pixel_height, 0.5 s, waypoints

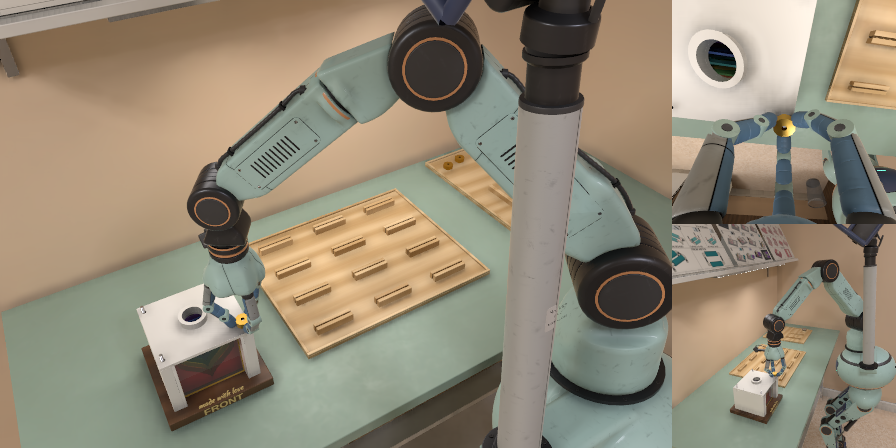R -180 718 652, 0 100 -1, 99 0 11, 20, tips 0 -18 146, 16 9 146, -15 8 147. Base. Camera 876, -2 62 78, 100 4 0

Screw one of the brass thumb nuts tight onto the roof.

R242317157501461501510t500494500i504503500m495503500 B500500500
